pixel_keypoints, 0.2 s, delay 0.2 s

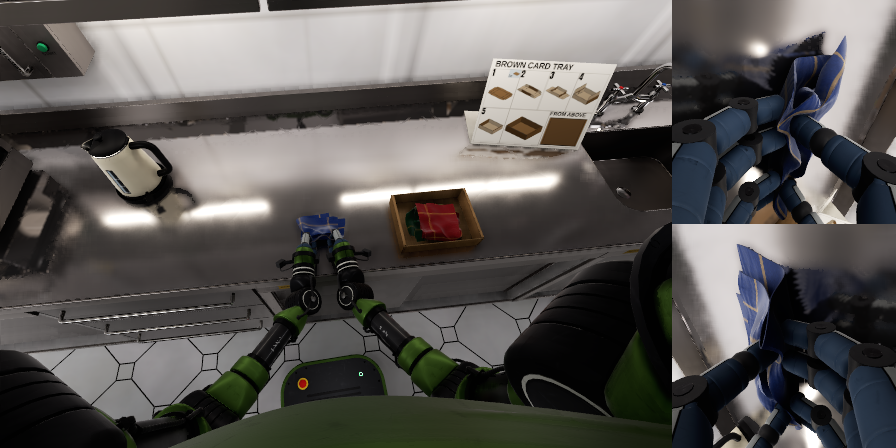R -8 52 978, -25 -32 91, 6 94 35, 0, tips 0 -11 145, 12 5 146, -12 5 147. L -83 62 974, 5 -35 94, -12 -93 -34, 0, tips 0 11 144, 12 -7 146, -12 -4 147. Base. Camera 917, 0 -48 -88

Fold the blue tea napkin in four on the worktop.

R506546500496516498497530502t500494499i500511500m500511499 L468553500473521498474535502t500506500i500491500m500488500 B500500500
